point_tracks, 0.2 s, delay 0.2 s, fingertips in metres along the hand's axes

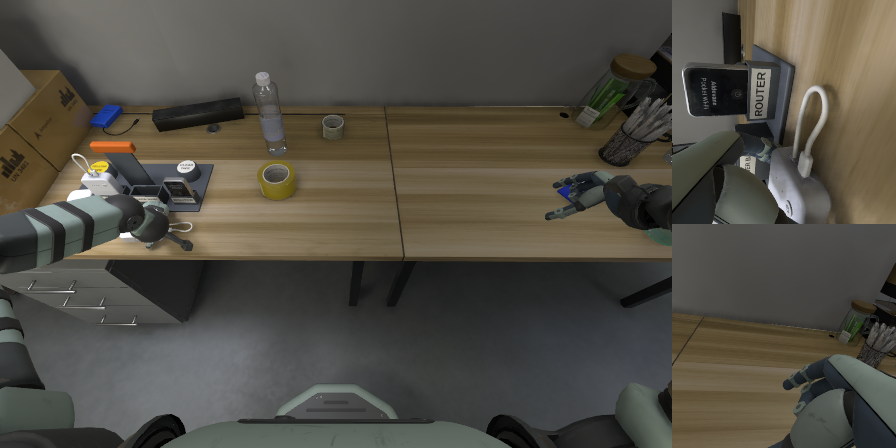R 402 -45 560, -50 22 84, 50 -71 49, 48, tips 12 -2 105, 12 81 105, 5 37 62, -9 34 55. L -465 10 786, -57 48 67, 5 83 -56, 81, tips 13 10 103, 20 -88 105, 6 -89 105, -8 -34 55. Base. Head 0 56. Camera 1424, 0 -56 -83
0: (643.3, 175.2, 0.459)
1: (552.1, 211.2, 0.543)
2: (557.9, 186.0, 0.576)
3 thumb: (0.012, -0.002, 0.105)
4 index: (0.012, 0.081, 0.105)
5 middle: (0.005, 0.037, 0.062)
6 ring: (-0.009, 0.034, 0.055)
10: (162.6, 202.1, 0.706)
11: (147.9, 243.9, 0.758)
12: (158.7, 211.0, 0.814)
13 thumb: (0.013, 0.010, 0.103)
14 index: (0.020, -0.088, 0.105)
15 middle: (0.006, -0.089, 0.105)
16 ring: (-0.008, -0.034, 0.055)
base: (0.000, 0.000, 0.000)
head: (0.000, 0.978)

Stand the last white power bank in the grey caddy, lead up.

0: (643.5, 175.4, 0.459)
1: (552.2, 211.1, 0.543)
2: (557.9, 186.1, 0.576)
4 index: (0.013, 0.081, 0.105)
5 middle: (0.005, 0.036, 0.061)
6 ring: (-0.009, 0.034, 0.056)
10: (162.6, 202.4, 0.707)
11: (148.5, 242.5, 0.761)
12: (158.4, 212.6, 0.812)
13 thumb: (0.013, -0.001, 0.104)
14 index: (0.020, -0.081, 0.106)
15 middle: (0.005, -0.082, 0.105)
head: (0.002, 0.976)
